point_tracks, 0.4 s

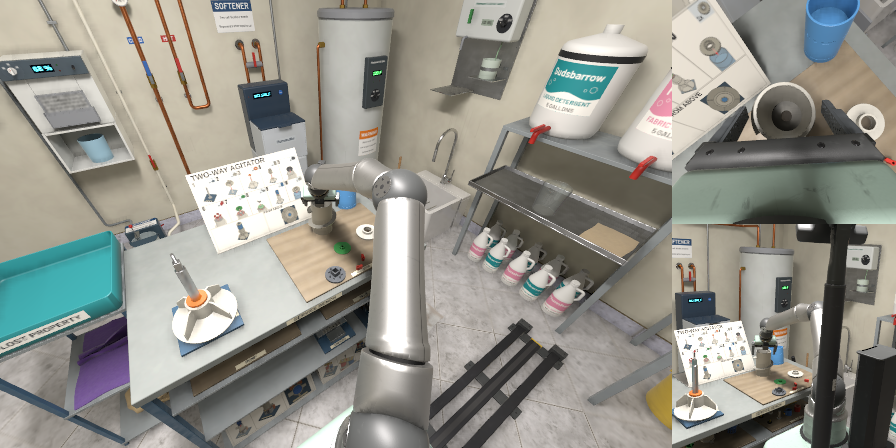R -56 -80 1018, 1 27 96, 100 0 -1, 106. Base. Camera 736, 0 -76 -65
0: (318.3, 189.6, 0.903)
1: (303.8, 202.0, 1.019)
2: (337.0, 202.1, 1.018)
base: (0.000, 0.000, 0.000)

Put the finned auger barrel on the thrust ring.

0: (318.4, 189.6, 0.903)
1: (308.6, 202.0, 1.019)
2: (332.3, 202.1, 1.018)
